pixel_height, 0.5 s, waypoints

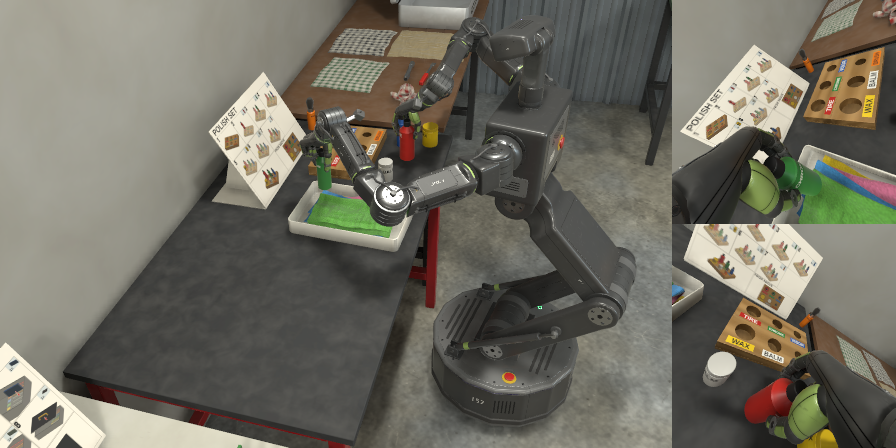R 166 1079 1853, 0 100 1, -82 -1 57, 42, tips 15 15 124, 23 73 126, 6 72 125, -10 41 57, -22 41 52. L -107 1033 1624, 0 100 1, 55 1 -84, 34, tips 15 -18 125, 24 -68 125, 7 -65 125, -10 -43 56, -22 -42 51. Base. Camera 1206, -4 61 79, 100 6 0

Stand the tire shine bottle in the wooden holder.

R385123160499492500485t501516498i499492499m500493498r499500499l500501499 L320162173500500500485t501485498i499508498m500506498r499500500l501501500 B500500500
